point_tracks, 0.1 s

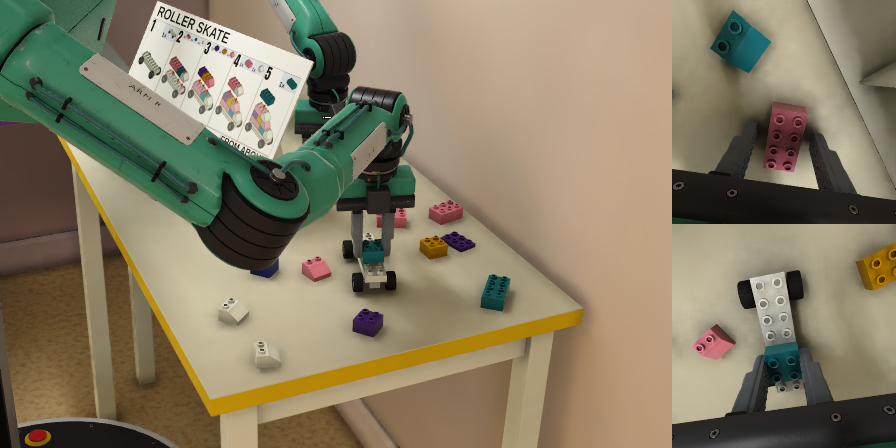R 52 34 1540, -1 88 47, 99 -5 12, 30. L -19 -99 1866, -3 88 47, -100 -2 -3, 54. Base. Camera 799, 3 -88 -47
0: (373.3, 171.8, 1.483)
1: (353.9, 247.0, 1.537)
2: (387.7, 245.1, 1.543)
10: (326.4, 103.7, 1.809)
11: (303.7, 166.7, 1.865)
12: (345.3, 167.5, 1.867)
base: (0.000, 0.000, 0.000)

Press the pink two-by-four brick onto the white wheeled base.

0: (373.0, 173.2, 1.484)
1: (357.0, 248.3, 1.538)
2: (384.1, 246.8, 1.543)
10: (326.8, 104.0, 1.809)
11: (304.1, 166.9, 1.865)
12: (345.6, 167.8, 1.867)
